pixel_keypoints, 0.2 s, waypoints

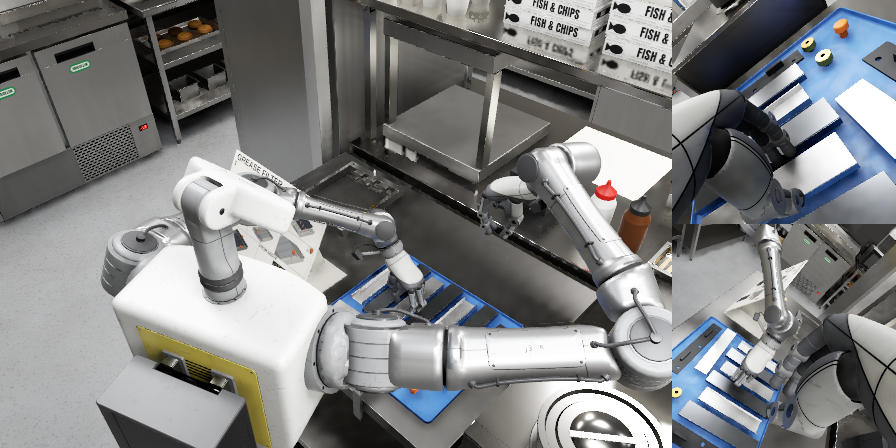R 330 12 1228, 4 76 65, -71 -44 56, 14, tips 16 36 134, 25 65 135, 7 66 135, -11 44 71. L 182 213 1601, 5 76 65, -69 -44 57, 34, tips 14 -25 134, 25 -76 135, 7 -76 135, -11 -43 71. Base. Camera 2113, -5 -76 -65

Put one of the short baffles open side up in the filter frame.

R667437500667514499651501501t500500500i500500500m500500500r500500500 L568571501560611500573625502t500500500i500500500m500500500r500500499 B500500500
